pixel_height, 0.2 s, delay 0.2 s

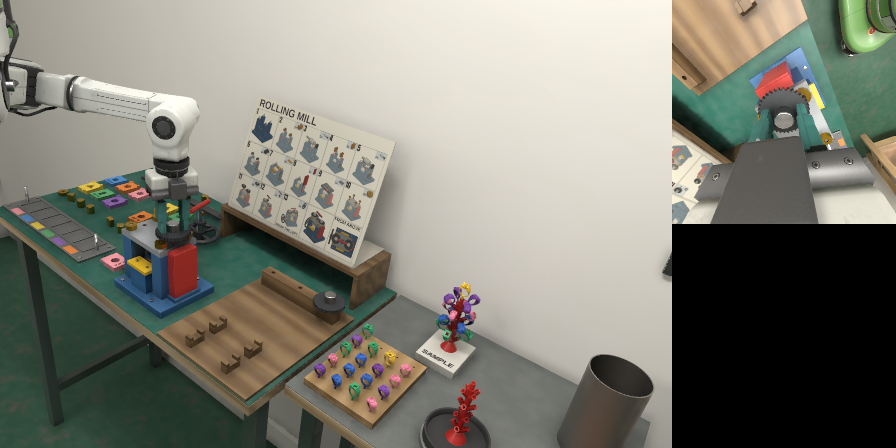R -282 554 994, 0 100 0, -84 0 -54, 36. Base. Camera 741, 6 46 89, 99 -12 0

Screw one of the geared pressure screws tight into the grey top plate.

R172223187500402500500 B500500500
